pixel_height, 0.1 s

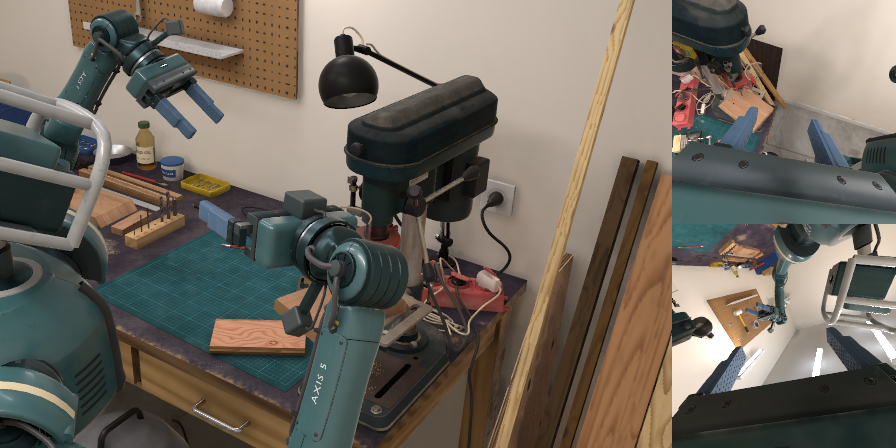R -79 396 829, -58 7 81, -81 -16 -57, 110. L -206 446 1255, 71 62 -33, -44 3 -90, 69. Camera 1008, 1 45 89, 100 -3 0

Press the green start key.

R255207611 L225133535489496486460
